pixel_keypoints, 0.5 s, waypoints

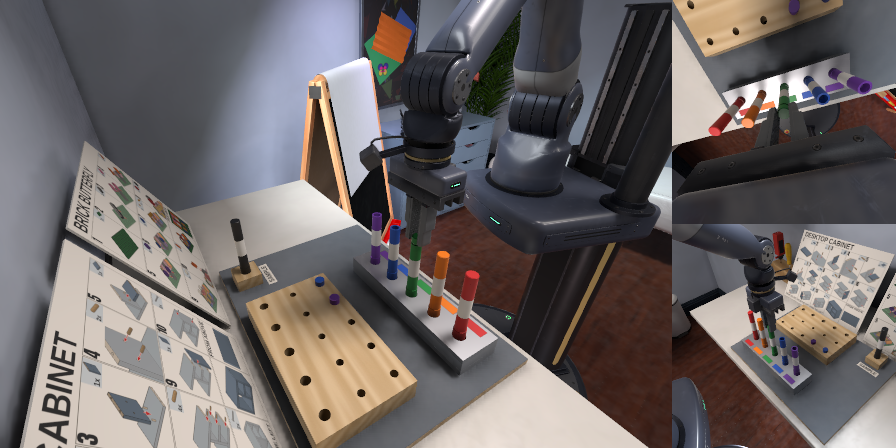R 131 16 538, 3 86 52, -50 -43 75, 17. Base. Camera 471, -3 -85 -52

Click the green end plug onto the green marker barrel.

R588417512584525522576517499 B500500500
